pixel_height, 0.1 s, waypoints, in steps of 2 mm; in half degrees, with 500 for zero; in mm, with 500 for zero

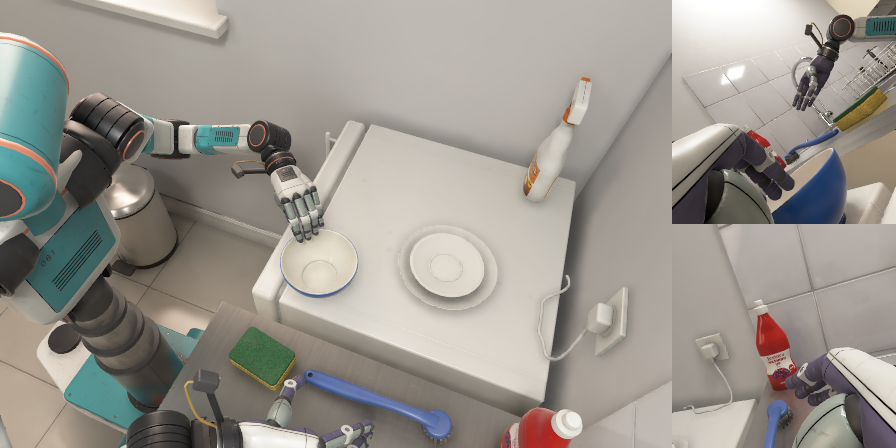R 0 672 181, 53 54 66, 82 -11 -57, 93, tips 15 -10 122, 21 103 119, 4 105 123, -13 105 119, -28 101 98. L -66 799 551, 28 71 -65, -28 71 65, 34, tips 15 -23 122, 21 -72 123, 4 -72 123, -13 -72 119, -28 -74 108. Camera 1715, 1 81 58, 100 -1 0

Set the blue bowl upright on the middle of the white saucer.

R329405522 L299238451500500500501t500500500i500500500m500500500r500500500l500500500
